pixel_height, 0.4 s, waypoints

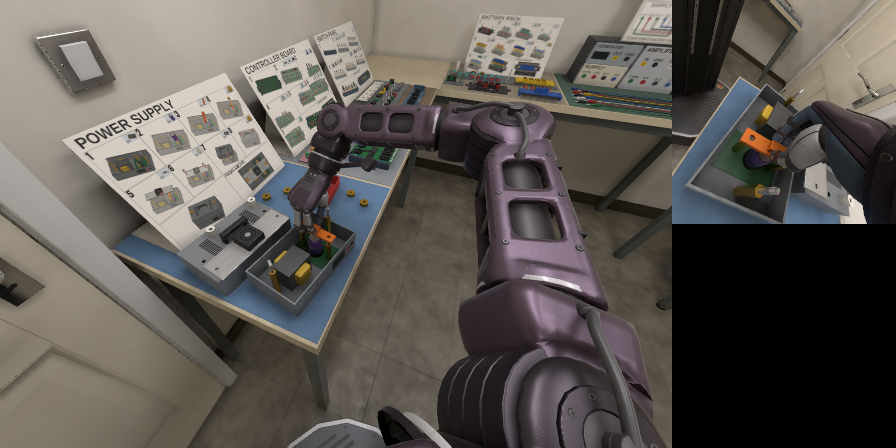R -47 384 368, 0 100 0, -62 0 -78, 9, tips 12 27 104, 21 47 106, 6 50 105, -8 35 47, -18 35 43. Base. Head -31 46. Camera 483, 0 72 70, 100 0 0

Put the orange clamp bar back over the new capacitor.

R313229086500504500491t503514495i497491496m499494498r500500500l500500500 B500500500
